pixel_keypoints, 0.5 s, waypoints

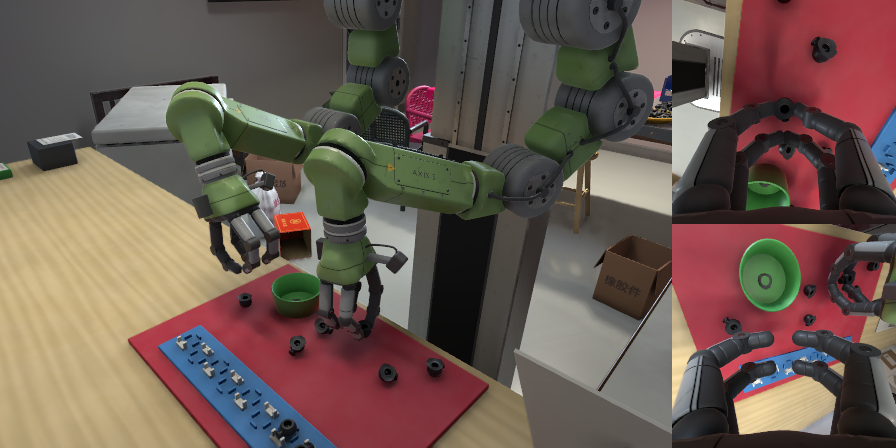R -129 71 740, 32 94 15, 64 -10 -76, 17, tips 18 -17 130, 18 16 131, -18 17 131, -18 -17 130. L 26 152 720, 9 91 40, -54 38 -75, 14, tips 18 15 145, 18 -15 145, -18 -5 142, -18 5 142. Base. Camera 508, 0 -89 -45

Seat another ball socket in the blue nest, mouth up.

R391459500413567498423566502t500500500i500500500m500500500r500500500 L505526451505632480503620469t500479490i500530485m500520489r500479488 B500500500
